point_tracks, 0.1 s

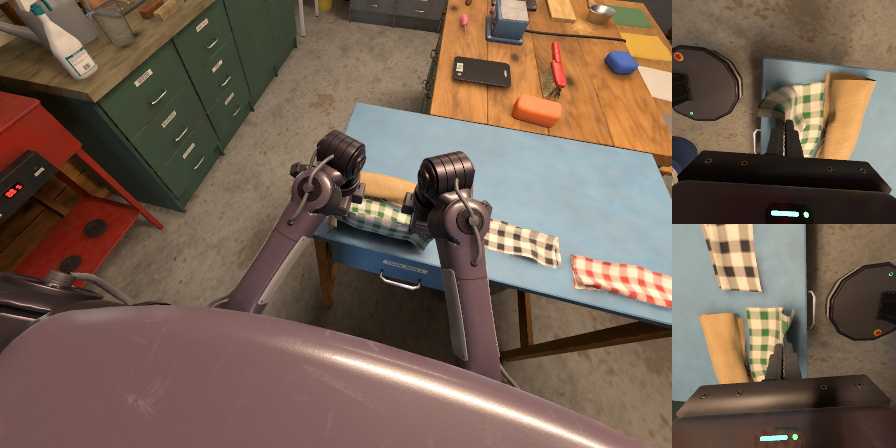R 181 5 624, 4 39 92, -27 89 -36, 2. L 17 -34 649, 4 39 92, 27 -89 36, 2. Base. Camera 1517, 0 -52 -86
0: (428.8, 200.7, 0.513)
1: (415.1, 220.7, 0.628)
2: (413.5, 229.3, 0.620)
10: (341.2, 182.3, 0.538)
11: (343.3, 204.8, 0.653)
12: (340.9, 212.9, 0.645)
base: (0.000, 0.000, 0.000)

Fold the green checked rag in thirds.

0: (427.6, 205.7, 0.513)
1: (413.8, 225.5, 0.627)
2: (412.3, 233.4, 0.619)
10: (340.2, 186.4, 0.538)
11: (342.0, 209.0, 0.651)
12: (339.8, 216.3, 0.644)
